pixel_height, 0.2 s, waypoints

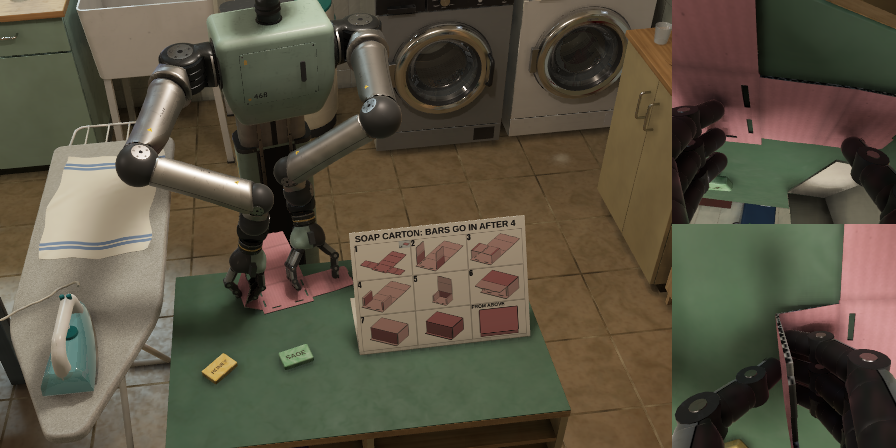R -302 1517 1492, -22 97 -8, 92 24 31, 0, tips 0 -10 143, 23 7 144, 0 7 144, -23 7 144. L -118 1531 1552, 14 87 -48, 94 3 33, 90, tips 0 54 145, 23 -53 147, 0 -53 147, -23 -53 147. Base. Camera 1561, -3 66 75, 100 4 0

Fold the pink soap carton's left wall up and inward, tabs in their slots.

R247283068501500496501t500510495i500496500m500496499r500495499 L314279021501500496501t500500500i500497501m500500500r500500500 B500499500
